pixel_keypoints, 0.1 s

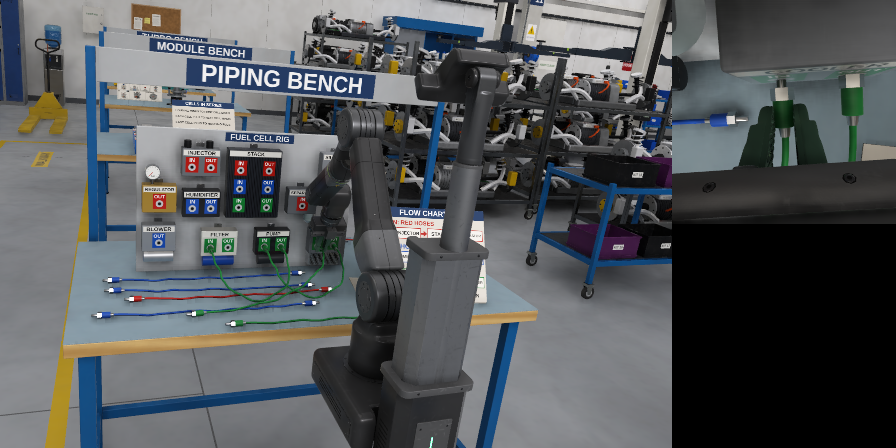R -50 79 1952, -25 75 62, 93 -1 38, 15. Base. Camera 753, 11 -95 -30

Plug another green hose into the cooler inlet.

R492492505480532507486531504
